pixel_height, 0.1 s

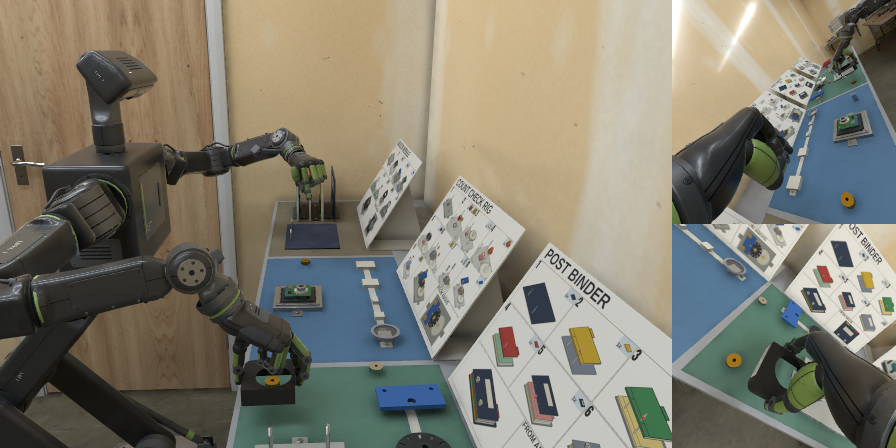R -103 492 712, 0 100 0, 100 0 8, 78, tips 15 2 125, 23 96 127, 6 93 125, -10 42 57, -22 42 52. L -67 372 1348, 25 86 -44, -41 51 76, 0, tips 21 -44 80, 18 -45 124, 6 -43 75, -10 -40 66, -22 -39 60. Base. Camera 565, 0 32 95, 100 -1 0

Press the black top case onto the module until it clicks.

R268352111500500500485t500519500i500495501m500485499r500500500l500500499 L309195193t500499500i500498500m500499500r500500500l500500500 B500500500
